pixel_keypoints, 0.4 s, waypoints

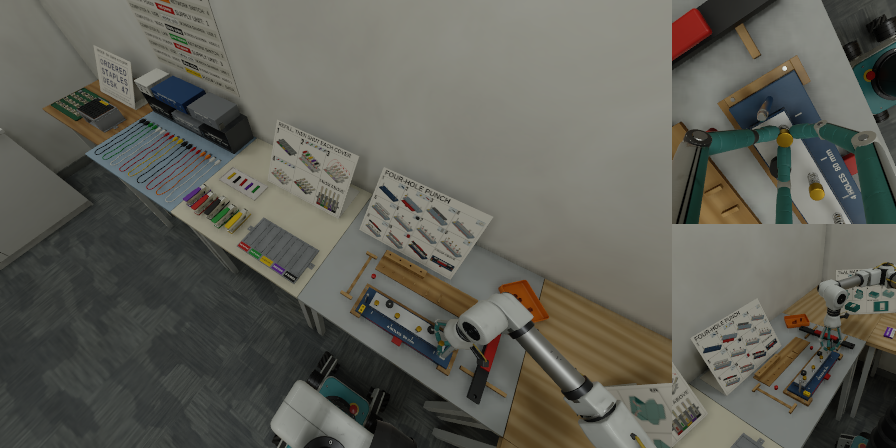R 343 387 891, 0 53 85, -100 -5 3, 12, tips 0 -12 198, 11 6 198, -11 6 198. Base. Camera 1043, -1 -53 -85

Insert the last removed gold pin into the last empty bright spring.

R618666497611676497598675497t500499500i501501500m499500500 B500500500
